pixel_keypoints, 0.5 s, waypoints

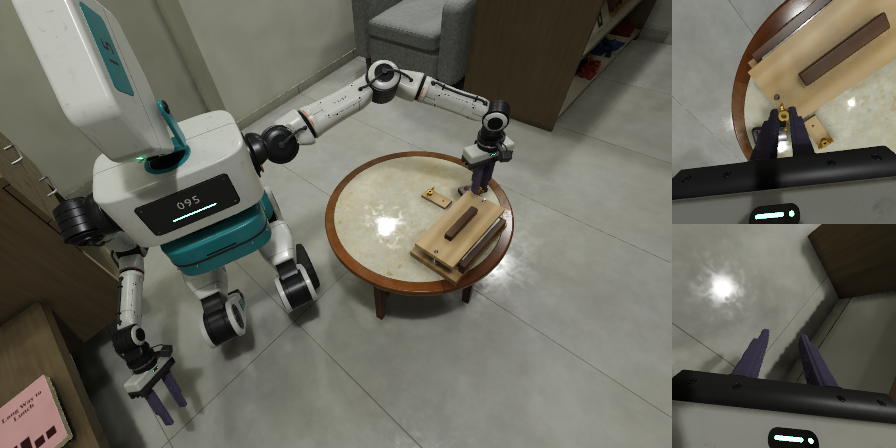R -462 538 1004, 35 90 27, -22 36 -90, 50. L 442 -111 1081, 15 63 77, -95 31 -7, 17. Base. Camera 1364, -14 -62 -77

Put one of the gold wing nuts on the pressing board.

L651404501641451499645446502 B500500500
